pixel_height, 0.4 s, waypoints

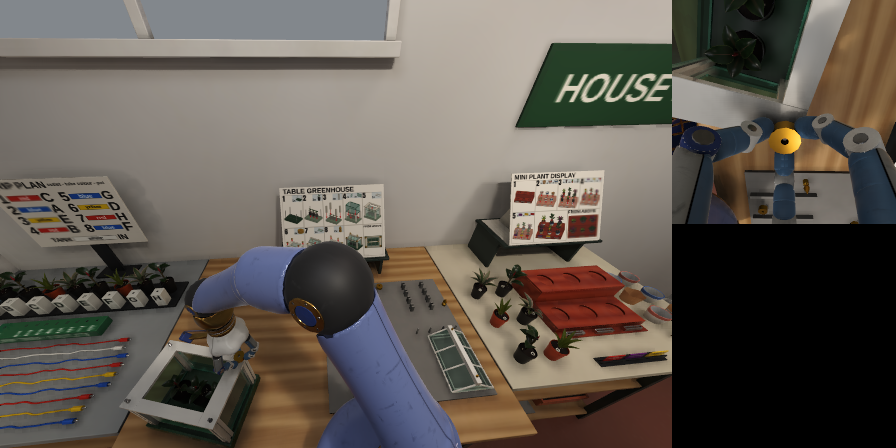R -254 625 276, 0 100 0, 40 0 91, 21, tips 0 -18 146, 16 9 146, -15 9 146. Base. Camera 805, 0 58 81, 100 0 0

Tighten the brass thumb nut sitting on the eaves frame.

R238355181500601501485t500509496i489492494m510494495 B500500500
